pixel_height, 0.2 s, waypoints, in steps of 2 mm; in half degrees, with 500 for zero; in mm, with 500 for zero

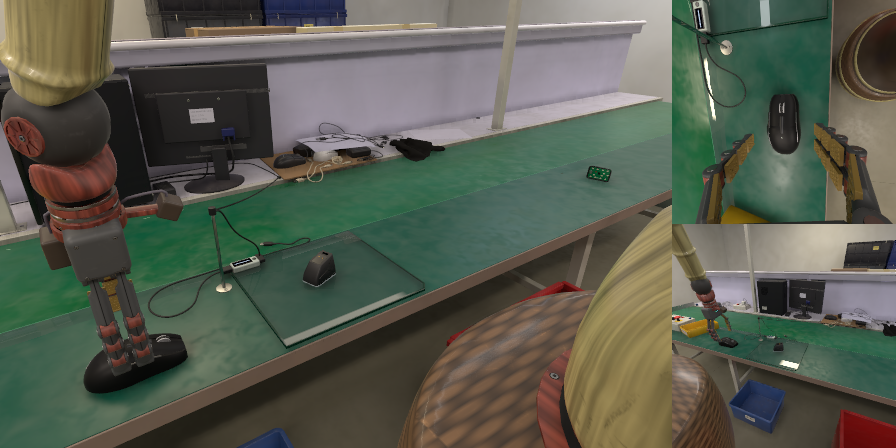R -276 354 432, -9 98 16, 52 19 -83, 94. Camera 1181, -1 44 90, 100 1 0

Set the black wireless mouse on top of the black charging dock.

R122342401500500500499
